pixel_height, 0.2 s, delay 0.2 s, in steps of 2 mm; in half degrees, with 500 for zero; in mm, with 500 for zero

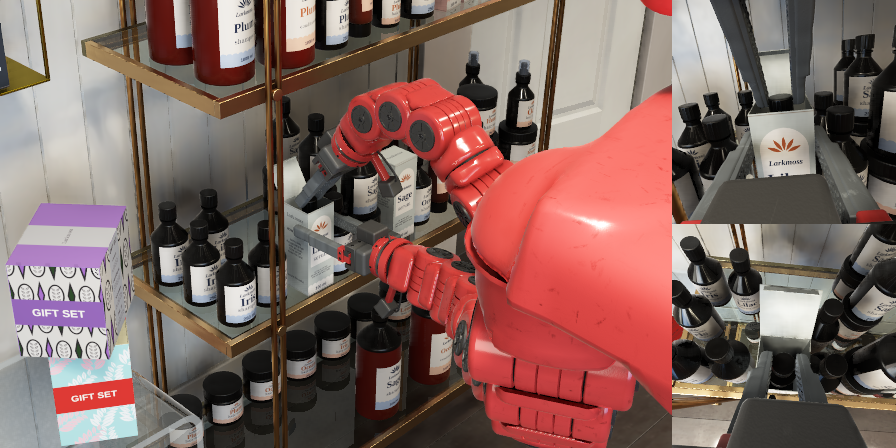R -32 812 1494, -43 79 43, 71 -1 71, 23. L -22 857 1484, -71 3 70, 70 0 71, 55. Camera 1496, 0 50 87, 100 -1 0

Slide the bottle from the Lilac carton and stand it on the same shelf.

R317153380510500511495 L316224320500500500499
